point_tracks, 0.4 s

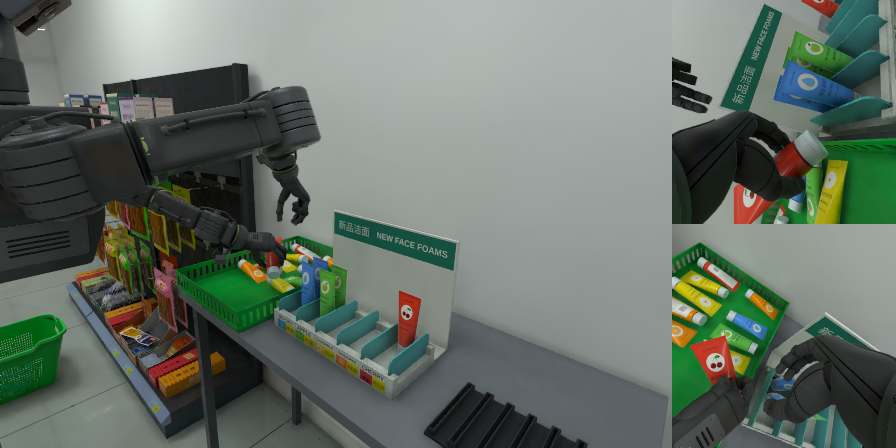R -127 -14 971, -31 94 14, 76 16 63, 32, tips 13 17 105, 20 62 105, 5 61 105, -8 34 55, -18 33 50. L -174 108 1023, 24 68 69, -96 28 6, 33, tips 13 -15 105, 20 -60 106, 5 -61 106, -8 -34 48, -18 -34 44. Base. Camera 535, 1 -96 -28
0: (300.2, 174.2, 0.954)
1: (278.5, 216.1, 0.955)
2: (295.1, 219.3, 0.987)
3: (0.013, 0.017, 0.105)
4: (0.020, 0.062, 0.105)
5: (0.005, 0.061, 0.105)
6: (-0.008, 0.034, 0.055)
7: (-0.018, 0.033, 0.050)
10: (255.5, 233.2, 0.940)
11: (263.4, 264.5, 1.024)
12: (281.5, 259.3, 1.021)
13: (0.013, -0.015, 0.105)
14: (0.020, -0.060, 0.106)
15: (0.005, -0.061, 0.106)
16: (-0.008, -0.034, 0.048)
17: (-0.018, -0.034, 0.044)
base: (0.000, 0.000, 0.000)

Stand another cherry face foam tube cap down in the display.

0: (300.4, 174.3, 0.954)
1: (278.7, 216.2, 0.954)
2: (295.2, 219.4, 0.987)
6: (-0.008, 0.034, 0.054)
7: (-0.017, 0.033, 0.050)
10: (248.0, 240.2, 0.920)
11: (266.7, 262.4, 1.018)
12: (278.7, 260.5, 1.004)
13: (0.014, -0.037, 0.099)
14: (0.019, -0.050, 0.103)
15: (0.005, -0.050, 0.102)
16: (-0.008, -0.035, 0.047)
